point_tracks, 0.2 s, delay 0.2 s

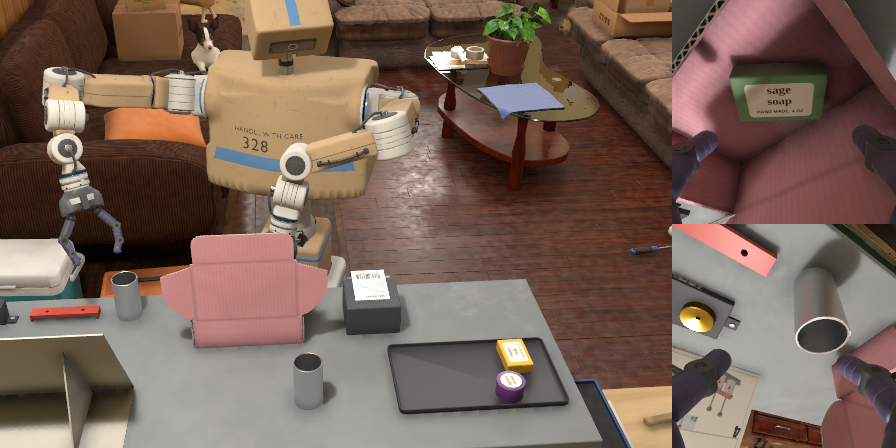R -526 64 1777, 24 96 16, 83 -29 48, 75, tips 0 -46 146, 0 46 147. L -150 156 1779, -23 95 23, 80 32 -51, 96, tips 0 57 146, 0 -56 147. Base. Camera 1142, 0 -85 -52
0: (79.5, 199.6, 1.758)
1: (74.2, 258.9, 1.754)
2: (116.2, 245.6, 1.800)
3: (0.000, -0.046, 0.146)
4: (0.000, 0.046, 0.147)
10: (278.6, 242.8, 1.752)
11: (287.1, 303.9, 1.749)
12: (247.3, 284.7, 1.809)
13: (0.000, 0.057, 0.146)
14: (0.000, -0.056, 0.147)
base: (0.000, 0.000, 0.000)

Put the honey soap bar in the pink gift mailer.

0: (79.8, 199.5, 1.758)
1: (74.4, 258.8, 1.754)
2: (116.5, 245.5, 1.800)
10: (318.0, 229.1, 1.732)
11: (330.9, 290.0, 1.733)
12: (285.2, 274.3, 1.781)
13: (0.000, 0.056, 0.146)
